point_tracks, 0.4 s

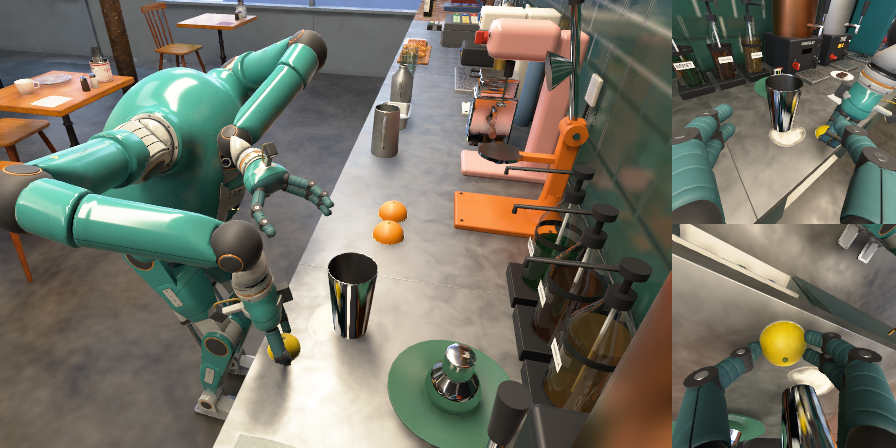R -92 204 755, 19 74 64, -26 -59 76, 44, tips 0 -32 145, 12 29 146, -12 28 146. L -69 -12 814, 61 67 -42, -77 36 -53, 112, tips 0 65 145, 12 -64 146, -12 -64 147. Camera 611, 1 -83 -56
0: (260.3, 297.7, 0.678)
1: (284.4, 357.3, 0.730)
2: (278.2, 327.4, 0.779)
3: (0.000, -0.032, 0.145)
4: (0.012, 0.029, 0.146)
5: (-0.012, 0.028, 0.146)
10: (263.2, 175.7, 0.865)
11: (267.7, 229.2, 0.779)
12: (325.6, 204.5, 0.849)
13: (0.000, 0.065, 0.145)
14: (0.012, -0.064, 0.146)
15: (-0.012, -0.064, 0.147)

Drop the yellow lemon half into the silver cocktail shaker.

0: (259.8, 285.8, 0.666)
1: (284.2, 343.4, 0.724)
2: (279.3, 320.8, 0.762)
3: (0.000, -0.020, 0.142)
4: (0.012, 0.021, 0.144)
5: (-0.012, 0.020, 0.144)
10: (263.4, 175.9, 0.865)
11: (267.8, 229.5, 0.779)
12: (325.9, 204.7, 0.849)
14: (0.012, -0.065, 0.146)
15: (-0.012, -0.064, 0.146)
